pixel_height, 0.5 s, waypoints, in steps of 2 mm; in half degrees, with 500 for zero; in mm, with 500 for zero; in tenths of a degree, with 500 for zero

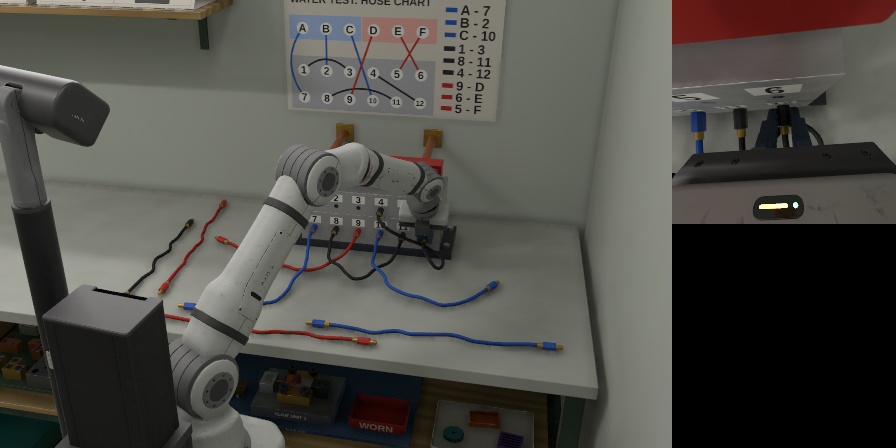R 206 825 1623, 11 86 49, 97 1 -22, 15. Base. Camera 1739, 0 44 90, 100 1 0

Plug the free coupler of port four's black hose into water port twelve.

R423237457502500498496 B500500500
